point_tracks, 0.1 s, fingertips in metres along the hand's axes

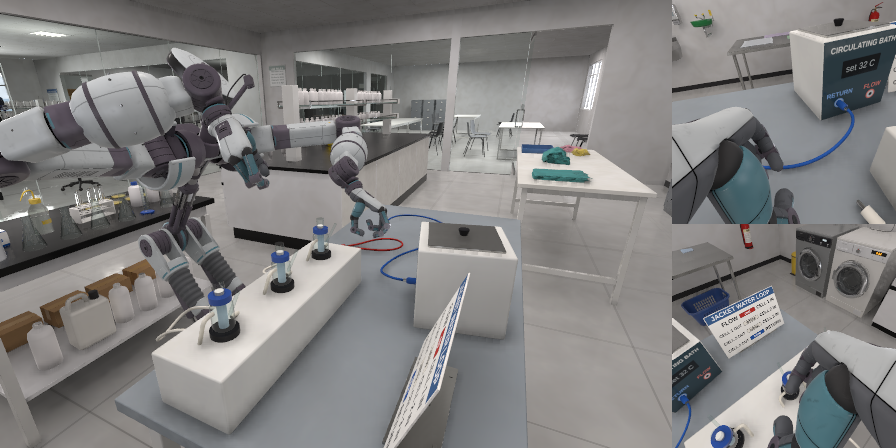R -163 -100 821, 47 69 55, 14 56 -82, 19, tips 24 31 133, 25 85 135, 8 54 93. L 107 44 1161, -11 99 -5, -95 -9 29, 13, tips 24 -35 133, 26 -82 135, 9 -54 93. Base. Camera 1360, -2 -94 -33
0: (233.3, 138.4, 0.755)
1: (265.6, 176.8, 0.837)
2: (265.2, 184.3, 0.805)
3 thumb: (0.024, 0.031, 0.133)
4 index: (0.025, 0.085, 0.135)
5 middle: (0.008, 0.054, 0.093)
10: (371.0, 200.6, 1.168)
11: (362.4, 235.8, 1.166)
12: (372.2, 236.9, 1.157)
13 thumb: (0.024, -0.035, 0.133)
14 index: (0.026, -0.082, 0.135)
15 middle: (0.009, -0.054, 0.093)
base: (0.000, 0.000, 0.000)

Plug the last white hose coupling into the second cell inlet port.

0: (233.2, 138.5, 0.755)
1: (265.5, 176.8, 0.837)
2: (265.2, 184.4, 0.805)
4 index: (0.025, 0.086, 0.135)
10: (367.6, 204.0, 1.122)
11: (358.3, 240.6, 1.121)
12: (368.3, 241.8, 1.110)
15 middle: (0.009, -0.055, 0.093)
